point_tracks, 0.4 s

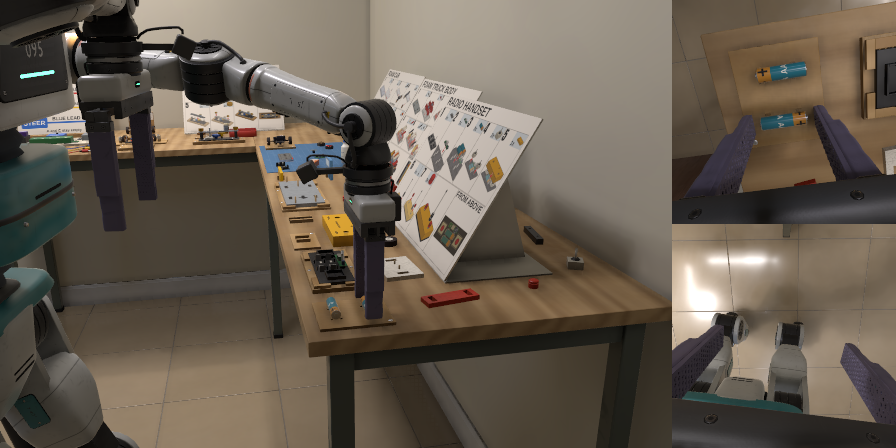R -262 -25 787, 2 95 30, 1 30 -95, 128. L 47 111 900, 2 95 30, -16 -29 94, 64. Base. Camera 401, -2 -95 -30
0: (119.7, 109.8, 0.750)
1: (147.4, 189.5, 0.857)
2: (112.0, 221.0, 0.716)
10: (366.9, 220.5, 0.864)
11: (361.3, 287.1, 0.940)
12: (373.5, 310.5, 0.860)
base: (0.000, 0.000, 0.000)

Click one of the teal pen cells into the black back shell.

10: (367.0, 220.6, 0.864)
11: (362.3, 289.5, 0.931)
12: (372.3, 307.8, 0.869)
